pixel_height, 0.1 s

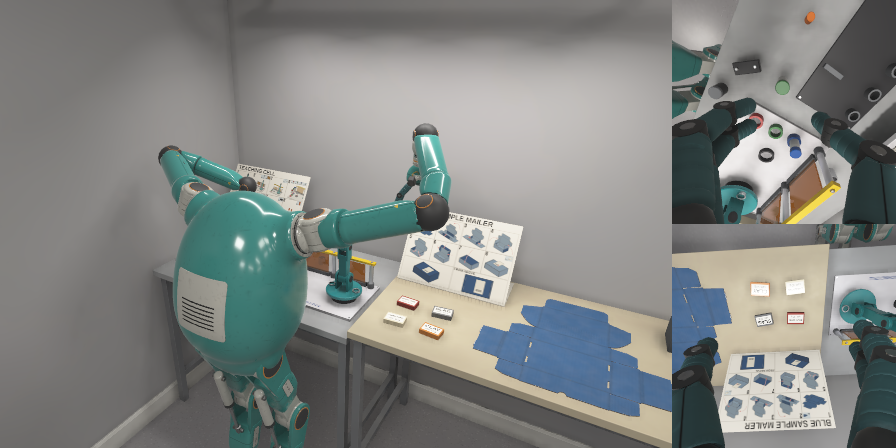R 259 538 1347, -1 100 0, -87 -1 49, 126, tips 0 -75 146, 12 74 147, -12 74 147. L -332 811 1688, -1 100 1, -1 -1 100, 53, tips 0 36 146, 12 -35 147, -12 -35 147. Base. Camera 985, 0 40 92, 100 -1 0

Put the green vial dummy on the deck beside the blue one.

R417210447i500500500m500500500 L250247146500500500501t500500500i500500500m500500500
